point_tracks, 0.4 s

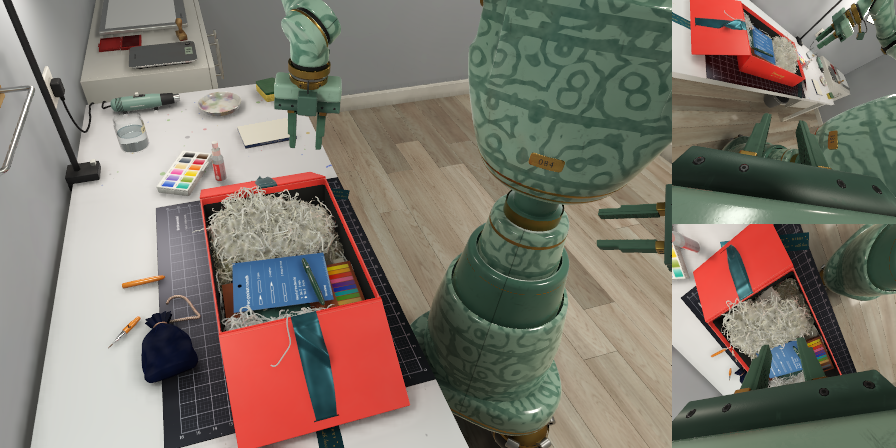R -55 -153 924, -8 73 67, 100 5 6, 36. L 396 8 735, -76 3 65, 18 -95 24, 36. Camera 774, 0 -74 -67
0: (307.7, 79.0, 0.843)
1: (289.5, 138.7, 0.922)
2: (320.0, 140.7, 0.925)
10: (709.2, 226.4, 0.656)
11: (607.8, 210.0, 0.741)
12: (606.0, 246.7, 0.728)

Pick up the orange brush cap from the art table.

0: (266.5, 107.9, 0.852)
1: (246.8, 169.1, 0.914)
2: (274.0, 163.3, 0.943)
10: (746.0, 250.9, 0.623)
11: (634.0, 225.0, 0.687)
12: (632.9, 265.0, 0.695)
